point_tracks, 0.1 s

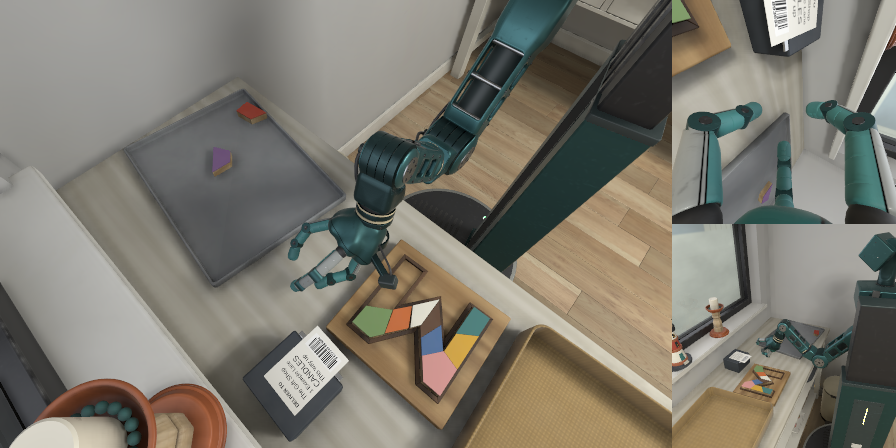R -52 83 598, -73 58 35, -66 -49 -56, 60, tips 0 -38 152, 33 19 153, -33 19 153. Base. Camera 677, 0 -47 -88
0: (358.0, 231.3, 0.557)
1: (320.7, 281.2, 0.621)
2: (287.5, 261.7, 0.576)
3: (0.000, -0.038, 0.152)
4: (0.033, 0.019, 0.153)
5: (-0.033, 0.019, 0.153)
base: (0.000, 0.000, 0.000)

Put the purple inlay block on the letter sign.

0: (334.2, 211.3, 0.582)
1: (300.2, 263.3, 0.641)
2: (269.2, 251.4, 0.581)
3: (0.000, -0.039, 0.152)
